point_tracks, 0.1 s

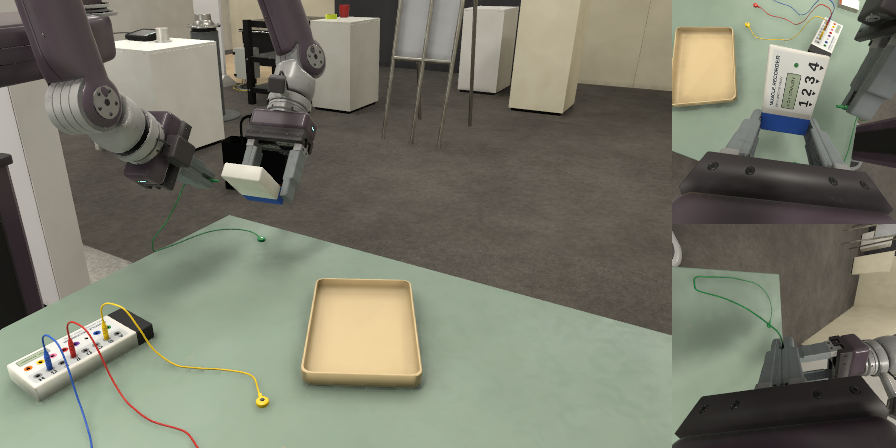R -201 -69 842, 40 31 87, 21 -95 24, 4. L -106 -53 856, -22 94 -25, -94 -13 31, 59. Camera 424, -1 -91 -41
0: (145.3, 142.3, 0.738)
1: (198.3, 184.4, 0.839)
2: (202.7, 169.2, 0.845)
10: (284.5, 117.5, 0.887)
11: (242.1, 185.2, 0.868)
12: (289.3, 191.2, 0.843)

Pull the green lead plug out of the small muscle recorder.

0: (141.7, 142.7, 0.735)
1: (195.7, 183.7, 0.837)
2: (199.4, 171.0, 0.842)
10: (284.3, 119.4, 0.883)
11: (246.5, 189.5, 0.871)
12: (287.0, 194.7, 0.847)
